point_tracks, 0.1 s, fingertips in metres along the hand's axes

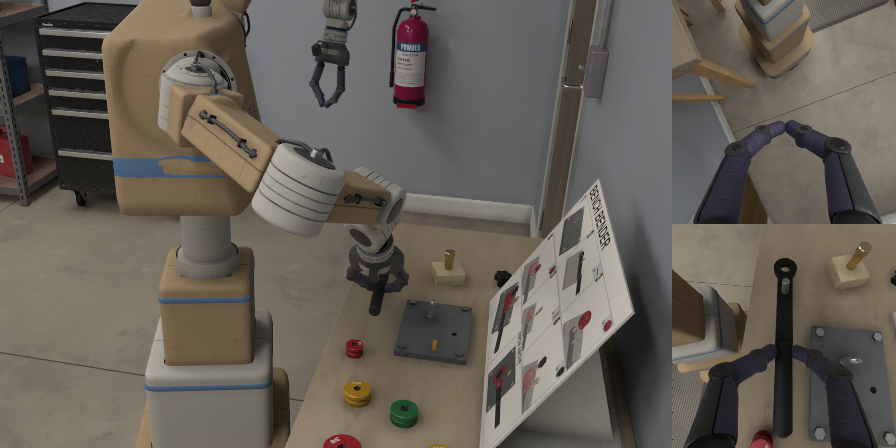R 78 112 1322, 9 49 87, 98 9 -16, 13, tips 0 -15 145, 0 15 146. L -26 -309 1864, -15 96 23, -86 -24 46, 0, tips 0 9 145, 0 -5 146. Base. Camera 1599, 1 -90 -43
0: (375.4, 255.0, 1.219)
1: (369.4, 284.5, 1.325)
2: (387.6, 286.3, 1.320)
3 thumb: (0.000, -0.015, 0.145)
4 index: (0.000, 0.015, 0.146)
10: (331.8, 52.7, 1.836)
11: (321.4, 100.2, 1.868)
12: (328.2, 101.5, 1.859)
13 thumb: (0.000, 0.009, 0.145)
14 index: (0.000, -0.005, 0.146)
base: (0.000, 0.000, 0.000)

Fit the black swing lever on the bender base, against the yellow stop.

0: (387.2, 252.0, 1.173)
1: (384.3, 282.7, 1.278)
2: (395.8, 284.0, 1.275)
3 thumb: (0.000, 0.014, 0.128)
4 index: (0.000, -0.027, 0.117)
10: (331.8, 52.7, 1.836)
11: (321.4, 100.2, 1.868)
12: (328.1, 101.6, 1.859)
13 thumb: (0.000, 0.006, 0.144)
14 index: (0.000, -0.002, 0.144)
